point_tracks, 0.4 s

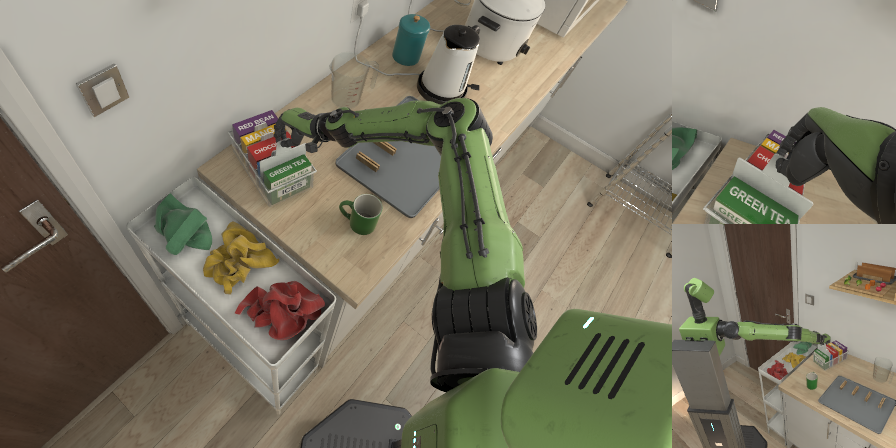R -134 -208 1106, -43 41 81, -58 -81 11, 0, tips 17 45 121, 21 59 124, 4 56 123, -10 40 66. Base. Camera 1049, 10 -51 -85
0: (299.6, 112.4, 1.009)
1: (284.9, 144.5, 1.105)
2: (280.4, 138.4, 1.107)
3: (0.017, 0.045, 0.121)
4: (0.021, 0.059, 0.124)
5: (0.004, 0.056, 0.123)
6: (-0.010, 0.040, 0.066)
base: (0.000, 0.000, 0.000)

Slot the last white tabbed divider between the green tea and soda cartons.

0: (299.7, 119.1, 1.028)
1: (285.3, 150.1, 1.123)
2: (280.9, 144.0, 1.125)
3: (0.018, 0.057, 0.115)
4: (0.021, 0.051, 0.122)
5: (0.004, 0.051, 0.120)
base: (0.000, 0.000, -0.001)
